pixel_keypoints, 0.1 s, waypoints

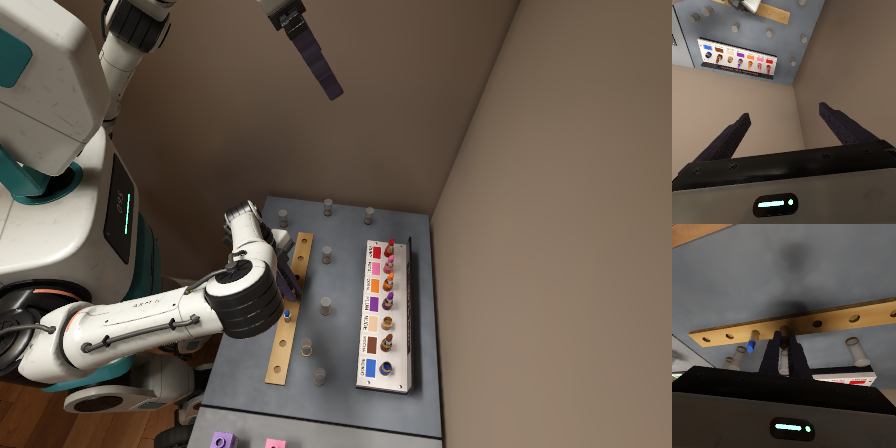R -107 175 900, 33 72 61, 47 -68 56, 14. L -23 -261 596, 44 44 78, -28 -76 59, 128. Base. Camera 858, 5 -62 -79

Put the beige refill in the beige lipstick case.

R436554498454606503459597494 L446166500475234500497302500 B500500500
